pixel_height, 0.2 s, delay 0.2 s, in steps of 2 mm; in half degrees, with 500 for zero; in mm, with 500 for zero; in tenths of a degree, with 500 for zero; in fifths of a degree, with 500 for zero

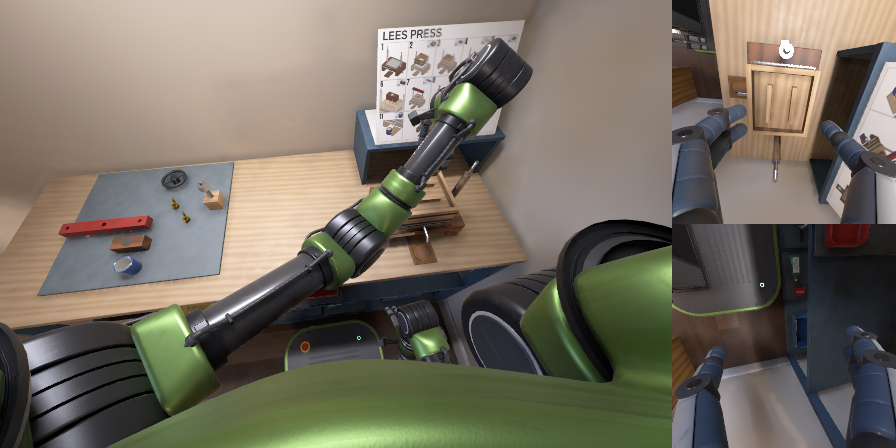R 194 823 62, -4 97 24, -15 -25 96, 126, tips 0 -75 146, 12 74 147, -12 74 147. L 234 415 446, 1 100 2, -13 -2 99, 81, tips 0 50 146, 12 -49 147, -12 -49 147. Base. Head -9 60. Camera 1526, 0 87 50, 100 0 0

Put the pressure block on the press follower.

R395332352500500500500t500500500i500500500m500500500 L377152562505500499501t500500500i500500500m500500500 B500500500
